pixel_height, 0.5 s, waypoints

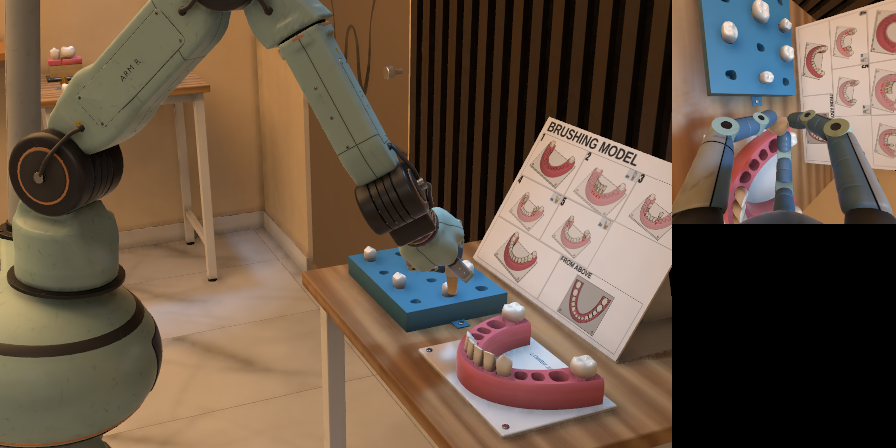R 167 523 1175, 41 64 65, 90 -38 -19, 17, tips 0 -18 146, 11 7 144, -16 9 146. Base. Camera 658, -1 36 93, 100 2 0

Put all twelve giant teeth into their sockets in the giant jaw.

R471300112500477500485t500509496i498498499m508491495
